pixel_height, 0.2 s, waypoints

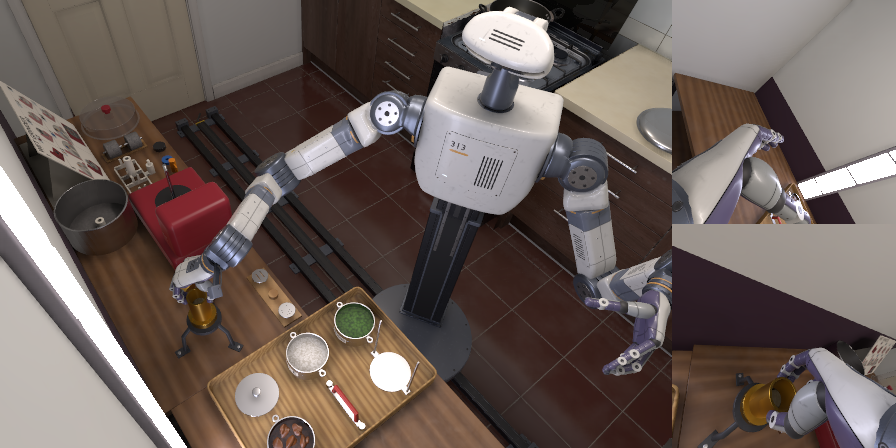R -297 1070 632, 0 100 -1, -100 0 3, 42, tips 16 16 124, 24 73 126, 6 73 125, -10 43 56, -22 42 51. L 509 809 421, -99 13 -9, -12 -21 97, 96, tips 15 12 123, 21 -106 124, 4 -106 125, -13 -107 122, -28 -104 102. Base. Camera 1270, 3 77 63, 100 -4 0

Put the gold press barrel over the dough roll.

R196296198501556500485t502530493i498485497m499486496r500500500l501499501 L601332461 B500500500
